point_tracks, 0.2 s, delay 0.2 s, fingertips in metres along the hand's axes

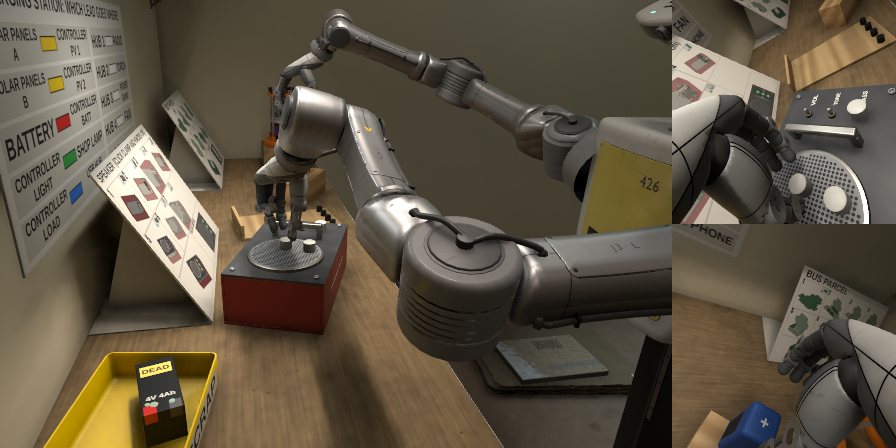R -109 -318 1298, -3 94 34, -95 -14 29, 70, tips 12 8 134, 25 94 136, 7 94 135, -11 94 132. L -88 6 834, -2 93 36, 58 30 -75, 34, tips 14 -25 134, 26 -76 135, 6 -76 136, -11 -44 71. Base. Camera 1271, 2 -93 -36
0: (295.2, 59.6, 1.257)
1: (310.5, 107.3, 1.285)
2: (279.9, 105.1, 1.311)
3 thumb: (0.012, 0.008, 0.134)
4 index: (0.025, 0.094, 0.136)
5 middle: (0.007, 0.094, 0.135)
6 ring: (-0.011, 0.094, 0.132)
10: (283.1, 159.1, 0.790)
11: (292.5, 231.3, 0.813)
12: (276.9, 221.7, 0.854)
13 thumb: (0.014, -0.025, 0.134)
14 index: (0.026, -0.076, 0.135)
15 middle: (0.006, -0.076, 0.136)
16 ring: (-0.011, -0.044, 0.071)
base: (0.000, 0.000, 0.000)

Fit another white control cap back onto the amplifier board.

0: (295.1, 59.6, 1.257)
1: (310.5, 107.3, 1.285)
2: (279.8, 105.1, 1.311)
3 thumb: (0.012, 0.007, 0.134)
4 index: (0.025, 0.095, 0.135)
10: (283.9, 172.1, 0.798)
11: (293.1, 243.3, 0.821)
12: (277.6, 233.2, 0.862)
14 index: (0.025, -0.077, 0.136)
